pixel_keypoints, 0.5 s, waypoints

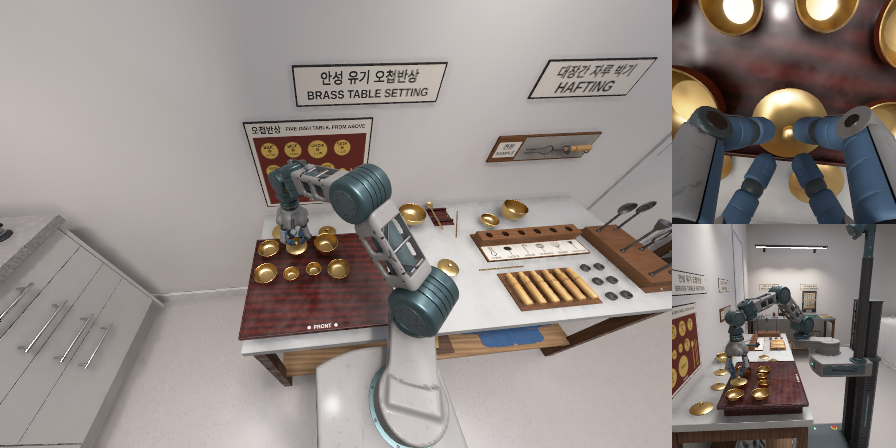R -147 50 835, 0 69 72, -84 -39 38, 28, tips 0 -24 157, 24 0 157, 0 24 157, -23 0 157. Base. Camera 781, 0 -69 -72

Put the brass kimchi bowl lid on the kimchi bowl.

R483463543491502537479493541t500500500i501500500m500501500r499500500 B500500500
